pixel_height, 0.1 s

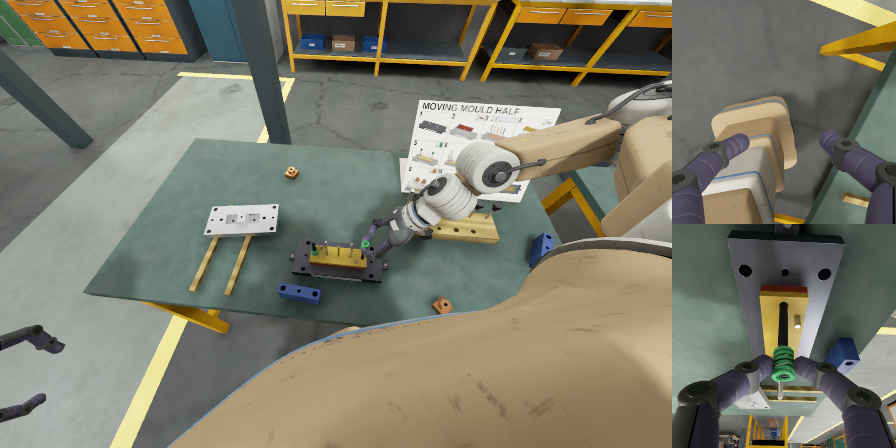R 78 510 280, -54 84 5, -10 -1 -99, 14, tips 0 -16 146, 0 15 147. L -493 460 6, 0 100 0, -25 0 97, 58, tips 0 38 145, 0 -37 146. Base. Head -24 56. Camera 632, 0 83 56, 100 0 0

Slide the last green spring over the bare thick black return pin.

R365244117500500501486t500504499i500493497 L043372171t500500500i500500500
